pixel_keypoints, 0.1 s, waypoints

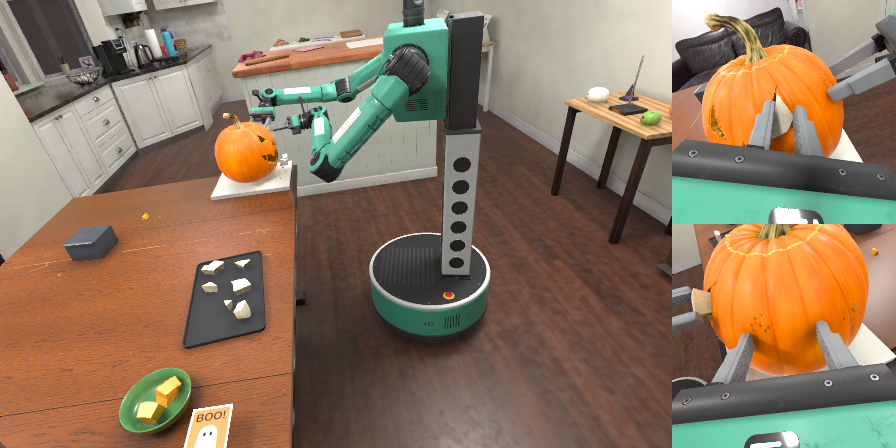R -360 -432 1715, -19 85 -49, -96 -4 29, 70. L -270 -414 1629, -97 19 11, 9 -13 99, 22. Base. Camera 1489, -12 -84 -54

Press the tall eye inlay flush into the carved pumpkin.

R428331499429358500413359498 L463348500437358497436357504 B500500499
